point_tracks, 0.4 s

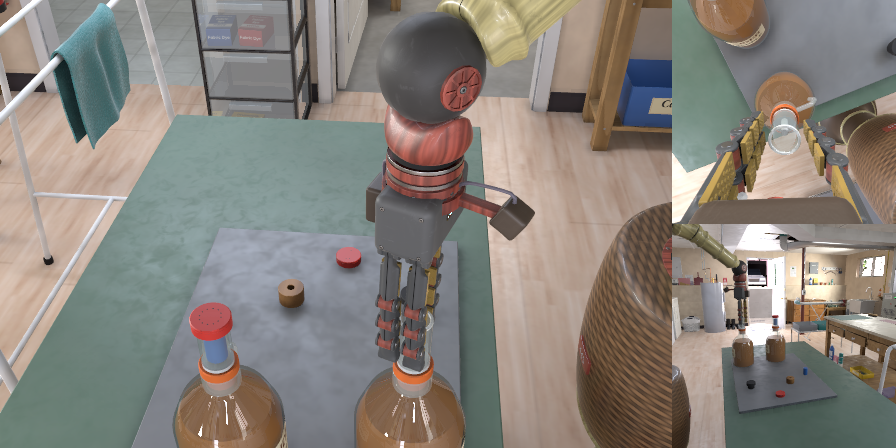R 77 102 713, 2 79 61, 46 -55 70, 47. Camera 799, -2 -79 -61
0: (419.2, 230.9, 0.639)
1: (399.4, 349.1, 0.689)
2: (425.8, 304.8, 0.736)

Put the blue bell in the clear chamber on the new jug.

0: (420.6, 203.3, 0.622)
1: (400.8, 324.6, 0.674)
2: (425.8, 283.9, 0.717)
